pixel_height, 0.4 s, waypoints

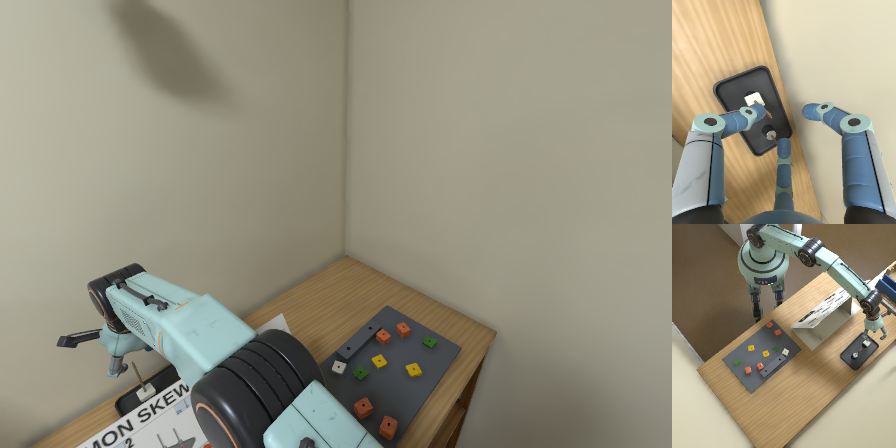R -446 559 467, -38 89 27, 3 -28 96, 49, tips 0 -33 147, 28 16 146, -28 16 147. Base. Camera 738, 0 47 88, 100 0 0

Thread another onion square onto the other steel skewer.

R201307230510448489499t500500500i500500500m499500500
